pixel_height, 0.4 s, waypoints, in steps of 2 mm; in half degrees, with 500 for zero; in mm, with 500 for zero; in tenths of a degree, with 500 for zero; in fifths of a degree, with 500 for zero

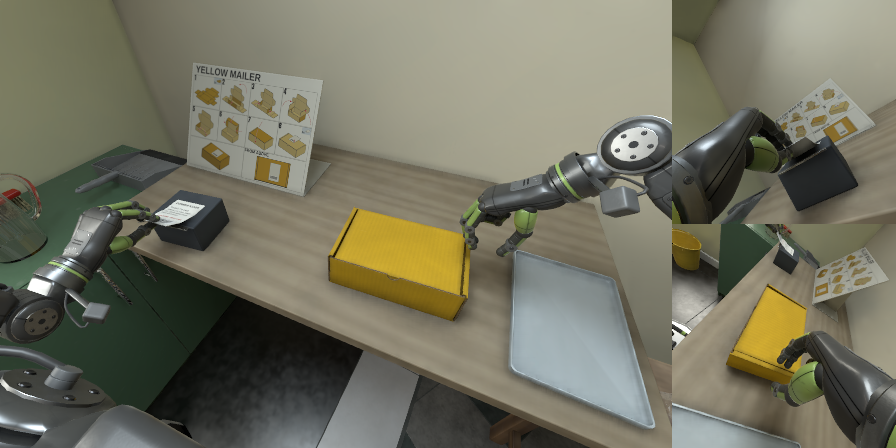R 264 363 335, 0 100 -8, -87 4 50, 30, tips 15 25 124, 23 69 125, 6 70 125, -10 40 66, -22 39 60. L -368 383 416, 27 49 83, -14 87 -47, 0, tips 15 -41 124, 21 -52 125, 4 -52 125, -12 -47 120, -27 -49 109. Base. Head 22 43. Camera 1351, 0 68 73, 100 0 0

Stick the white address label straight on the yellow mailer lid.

R488245495500500500501t500500500i500500501m500500501r500500500l500500500 L140201513503500499501t501491497i499505498m500502499r500499500l500500500 B500500500
